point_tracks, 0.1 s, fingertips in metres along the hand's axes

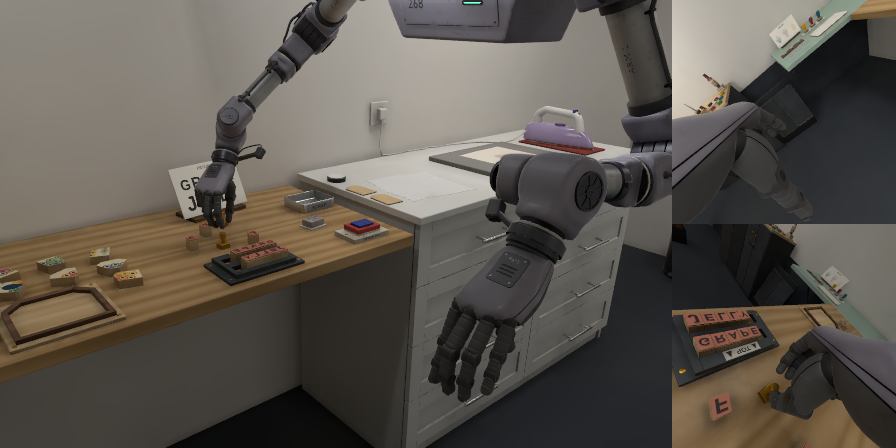R -271 -8 1378, 5 94 34, -35 33 -88, 25, tips 15 25 123, 22 65 124, 5 65 124, -11 40 65, -27 38 59. L 164 158 666, -1 94 35, 79 -20 58, 96, tips 15 12 123, 26 -105 124, 5 -106 125, -16 -106 122, -40 -102 103. Base. Camera 544, 1 -94 -35
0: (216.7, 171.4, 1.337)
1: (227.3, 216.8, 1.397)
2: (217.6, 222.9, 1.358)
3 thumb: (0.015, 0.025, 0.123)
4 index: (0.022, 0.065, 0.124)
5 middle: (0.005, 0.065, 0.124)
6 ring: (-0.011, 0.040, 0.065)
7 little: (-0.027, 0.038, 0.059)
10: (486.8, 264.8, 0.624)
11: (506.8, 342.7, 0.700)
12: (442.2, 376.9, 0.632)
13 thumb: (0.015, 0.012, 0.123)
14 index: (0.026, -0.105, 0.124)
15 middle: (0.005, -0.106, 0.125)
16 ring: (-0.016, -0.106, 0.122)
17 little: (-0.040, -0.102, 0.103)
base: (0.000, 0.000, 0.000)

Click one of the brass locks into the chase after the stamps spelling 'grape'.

0: (219.3, 173.4, 1.337)
1: (227.2, 218.5, 1.400)
2: (218.0, 224.9, 1.358)
3 thumb: (0.015, 0.025, 0.124)
4 index: (0.022, 0.068, 0.125)
5 middle: (0.005, 0.067, 0.125)
6 ring: (-0.011, 0.040, 0.067)
7 little: (-0.027, 0.038, 0.060)
10: (487.0, 264.7, 0.624)
11: (506.9, 342.7, 0.700)
12: (442.4, 376.9, 0.632)
